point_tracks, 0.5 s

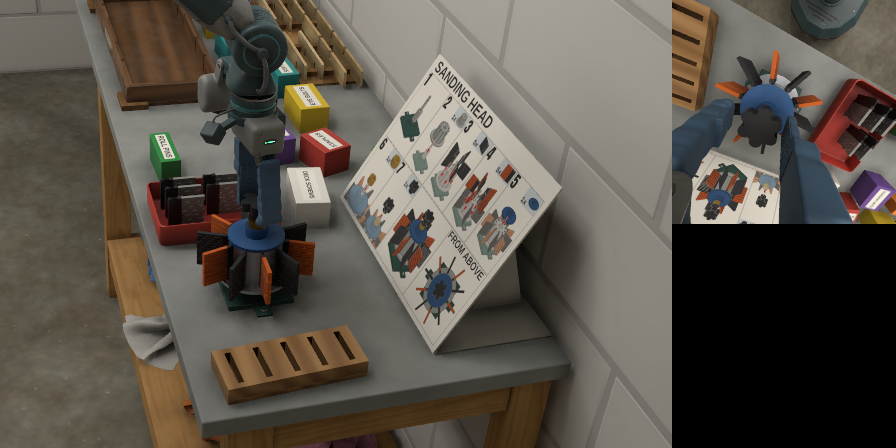R -126 -39 1566, -7 83 55, -46 -52 72, 60. Camera 993, 8 -83 -55
0: (251.3, 123.9, 1.500)
1: (259.8, 210.4, 1.537)
2: (238.0, 182.8, 1.595)

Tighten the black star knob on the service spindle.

0: (240.4, 132.2, 1.477)
1: (265.8, 206.2, 1.547)
2: (209.7, 204.6, 1.539)
